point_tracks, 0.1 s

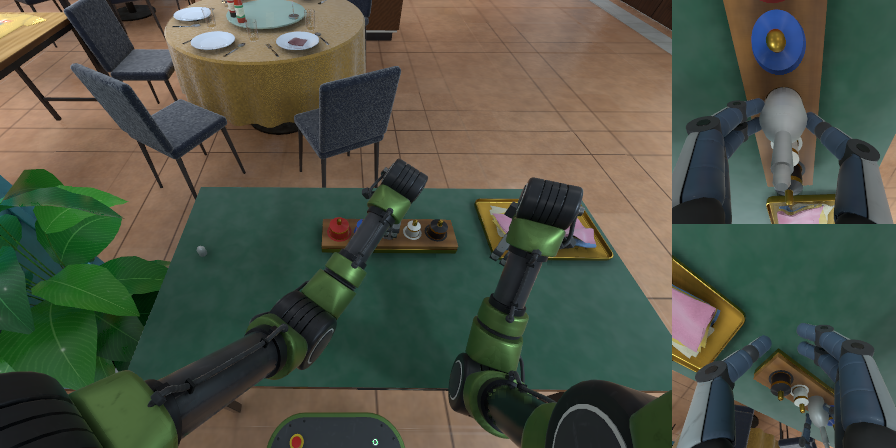R 392 63 698, 0 62 79, -68 58 -45, 28, tips 0 -23 145, 12 22 146, -12 22 147. L 149 -1 829, 0 62 79, 17 -78 61, 41, tips 0 29 145, 12 -29 147, -12 -29 146. Base. Head 0 52. Camera 727, 0 -61 -79
0: (530.5, 217.6, 0.603)
1: (508.3, 243.8, 0.709)
2: (499.6, 256.7, 0.687)
3: (0.000, -0.023, 0.145)
4: (0.012, 0.022, 0.146)
5: (-0.012, 0.022, 0.147)
10: (396.0, 192.2, 0.735)
11: (389.8, 214.2, 0.848)
12: (388.4, 231.3, 0.811)
13: (0.000, 0.029, 0.145)
14: (0.012, -0.029, 0.147)
15: (-0.012, -0.029, 0.146)
base: (0.000, 0.000, 0.000)
head: (-0.002, 0.907)

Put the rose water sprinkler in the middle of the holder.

4: (0.012, 0.022, 0.147)
5: (-0.012, 0.023, 0.147)
10: (395.7, 193.6, 0.738)
11: (389.4, 217.3, 0.847)
12: (388.3, 230.2, 0.819)
13: (0.000, 0.017, 0.142)
14: (0.012, -0.018, 0.144)
15: (-0.012, -0.018, 0.144)
